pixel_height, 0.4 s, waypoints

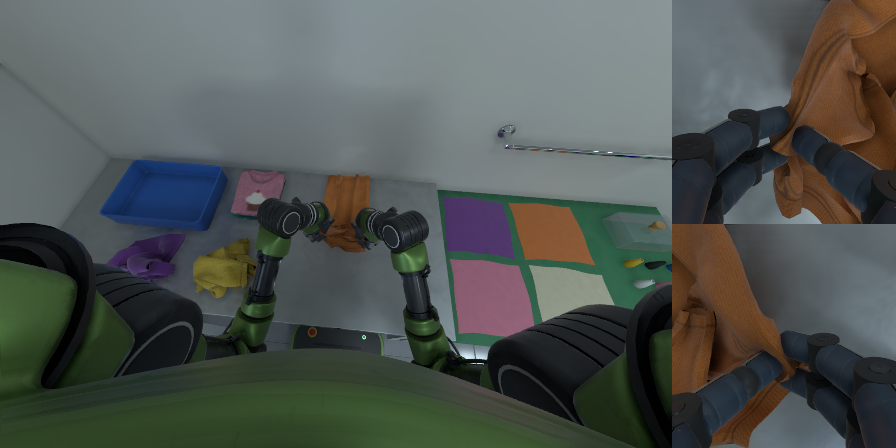R 81 650 293, -8 99 11, 63 13 -76, 0, tips 0 -9 145, 12 5 147, -12 3 147. L -47 655 315, 9 99 9, 77 -13 62, 0, tips 0 13 145, 12 -5 147, -12 -3 147. Base. Head 5 62. Camera 784, 0 88 47, 100 0 0

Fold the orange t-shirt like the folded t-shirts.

R359262108495492501500t500517492i500487493m500486493 L318254105496508499500t500483492i500513494m500515493 B500500500
